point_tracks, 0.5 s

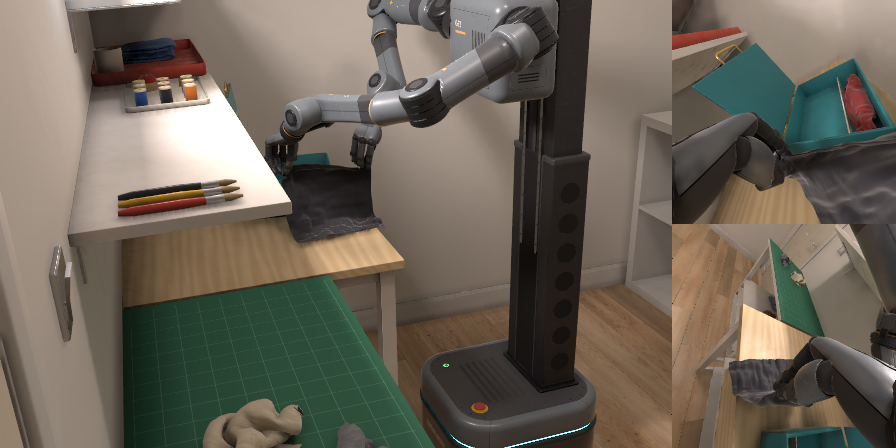R 85 -168 2093, -13 88 46, -35 39 -85, 0, tips 14 43 124, 24 48 124, 6 51 125, -13 47 121. L -138 -149 2043, -2 87 48, 60 40 -69, 0, tips 17 -43 121, 24 -56 124, 6 -53 123, -13 -52 121. Base. Camera 1581, -6 -92 -38
0: (371.9, 121.8, 2.038)
1: (366.7, 161.3, 2.101)
2: (364.4, 163.7, 2.084)
3: (0.014, 0.043, 0.124)
4: (0.024, 0.048, 0.124)
5: (0.006, 0.051, 0.125)
6: (-0.013, 0.047, 0.121)
10: (283.6, 126.7, 1.985)
11: (286.3, 169.4, 2.036)
12: (282.2, 166.9, 2.050)
13: (0.017, -0.043, 0.121)
14: (0.024, -0.056, 0.124)
15: (0.006, -0.053, 0.123)
16: (-0.013, -0.052, 0.121)
base: (0.000, 0.000, 0.000)

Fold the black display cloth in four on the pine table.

0: (374.7, 134.3, 2.052)
1: (369.1, 173.2, 2.115)
2: (366.9, 175.6, 2.098)
3: (0.020, 0.072, 0.111)
4: (0.022, 0.034, 0.117)
5: (0.006, 0.041, 0.121)
10: (284.5, 139.7, 1.998)
11: (288.2, 182.4, 2.046)
12: (284.1, 180.0, 2.060)
13: (0.020, -0.061, 0.112)
14: (0.023, -0.043, 0.119)
15: (0.006, -0.051, 0.121)
16: (-0.013, -0.053, 0.121)
